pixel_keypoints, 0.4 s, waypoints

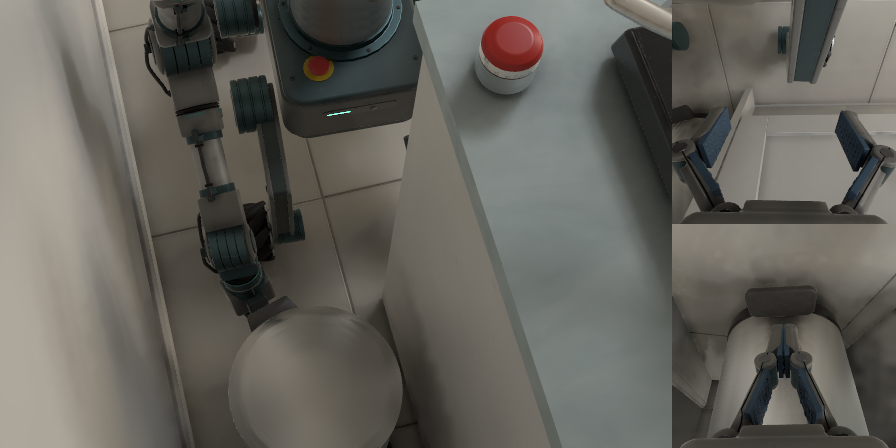R -122 174 1849, 18 64 75, 86 -47 19, 0. L 174 -117 1754, -1 36 93, 98 -18 8, 96. Base. Camera 1910, 1 -37 -93

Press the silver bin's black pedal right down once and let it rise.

R415609515427675514437666514 L615339500 B500500500
